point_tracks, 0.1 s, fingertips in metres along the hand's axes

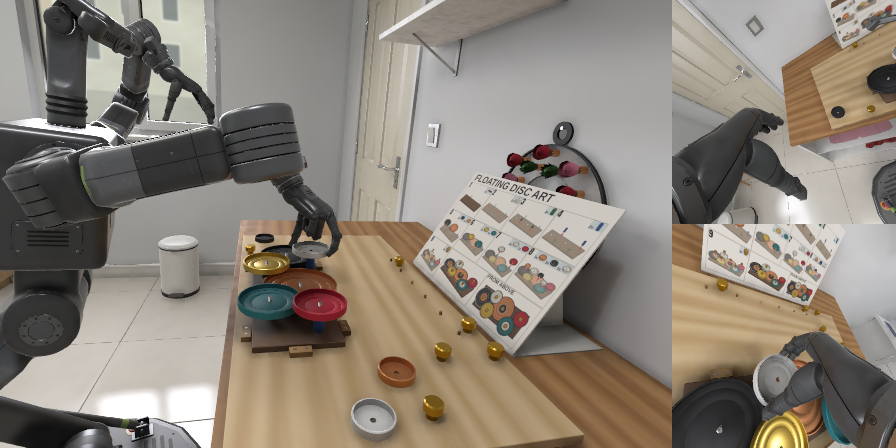R -48 49 805, -7 96 27, 92 17 -36, 78, tips 15 -8 124, 24 85 126, 6 86 125, -11 43 56, -22 42 51. L -414 -297 1020, -7 96 27, -89 7 -46, 96, tips 15 12 123, 21 -106 124, 4 -106 125, -13 -107 122, -28 -104 102. Base. Camera 372, 7 -96 -27
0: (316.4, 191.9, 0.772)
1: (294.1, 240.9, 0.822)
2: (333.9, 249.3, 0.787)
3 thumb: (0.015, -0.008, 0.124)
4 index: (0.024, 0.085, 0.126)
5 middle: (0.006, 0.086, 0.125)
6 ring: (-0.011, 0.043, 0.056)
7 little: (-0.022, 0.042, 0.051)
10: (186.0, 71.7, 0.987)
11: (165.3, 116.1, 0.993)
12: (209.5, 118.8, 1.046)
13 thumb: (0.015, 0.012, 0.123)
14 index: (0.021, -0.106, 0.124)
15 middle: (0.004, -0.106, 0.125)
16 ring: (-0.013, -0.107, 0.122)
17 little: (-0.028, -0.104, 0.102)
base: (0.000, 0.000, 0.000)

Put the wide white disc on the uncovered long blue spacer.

0: (316.4, 194.3, 0.774)
1: (297.1, 243.7, 0.822)
2: (330.6, 250.8, 0.792)
3 thumb: (0.015, 0.007, 0.127)
4 index: (0.023, 0.078, 0.125)
5 middle: (0.006, 0.078, 0.124)
6 ring: (-0.010, 0.043, 0.056)
10: (186.0, 71.7, 0.987)
11: (165.3, 116.2, 0.993)
12: (209.5, 118.8, 1.046)
